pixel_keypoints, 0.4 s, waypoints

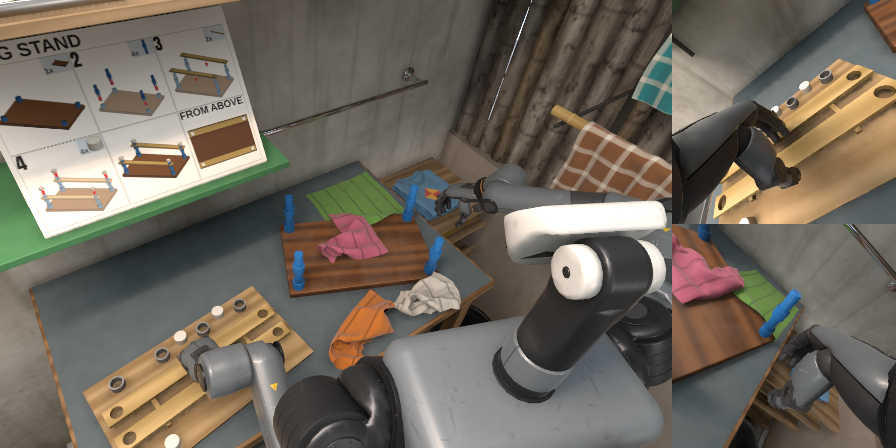R 323 -21 1251, -7 70 71, -63 -59 51, 46, tips 17 16 123, 26 78 124, 6 78 124, -15 78 121. L -251 303 904, -7 70 72, 67 56 -48, 51, tips 16 -13 123, 27 -80 125, 6 -80 125, -16 -80 121. Base. Camera 1730, 7 -70 -71

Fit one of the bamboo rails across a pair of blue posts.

R624439500620497501605479498t500500500i500501500m500500500r500500500 L369688526385747526368714522t500500500i500500500m500501500r500500500 B500500500
